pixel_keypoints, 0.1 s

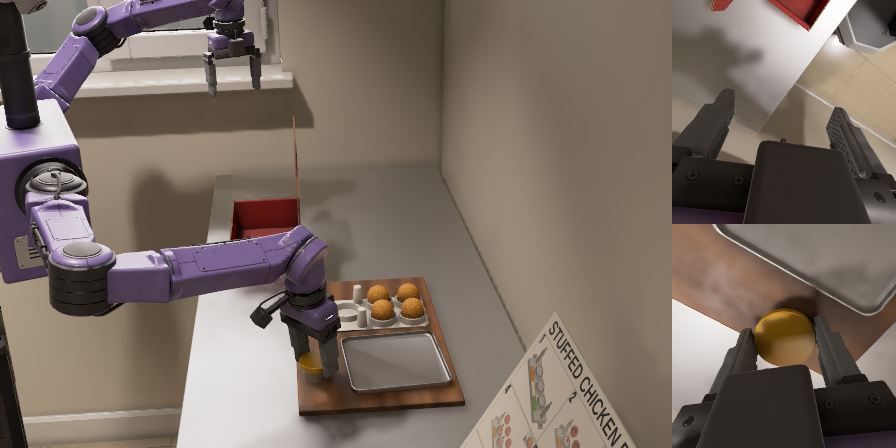R -33 229 1545, 11 87 49, 71 27 -65, 58. L -230 -311 2075, 3 91 41, -89 21 -40, 94. Base. Camera 880, -3 -91 -41

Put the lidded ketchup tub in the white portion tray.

R471613500465689499495713501 L394216500 B500500500
